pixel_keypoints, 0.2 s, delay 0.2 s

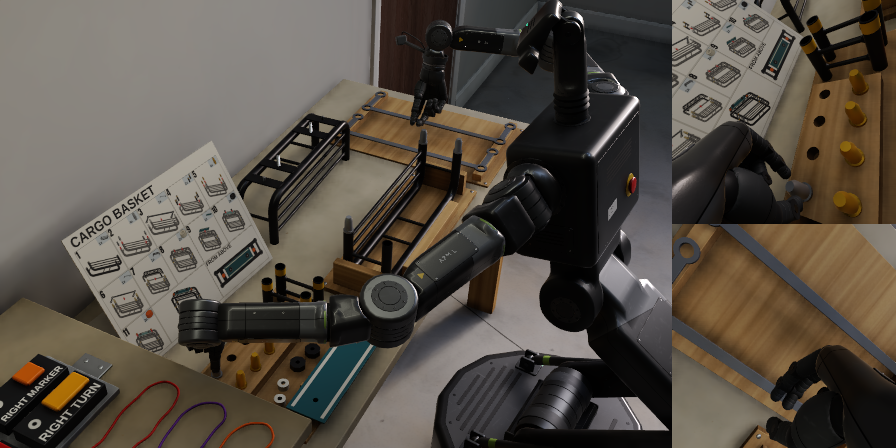R 208 -277 2159, -37 92 -17, 29 29 91, 14, tips 15 32 125, 24 62 126, 6 61 125, -10 40 66, -21 39 59. L -225 251 1520, 0 80 60, 21 59 -78, 10, tips 15 -29 124, 15 -64 126, 7 -44 74, -10 -40 66, -22 -39 60. Base. Camera 1180, 0 -80 -60

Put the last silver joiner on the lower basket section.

R593282500576339502579345498i500500499m500500500r500500501l500500500 L373643510380718512379707507t500496499i501508499m500500499r500500500l500500499 B500500500
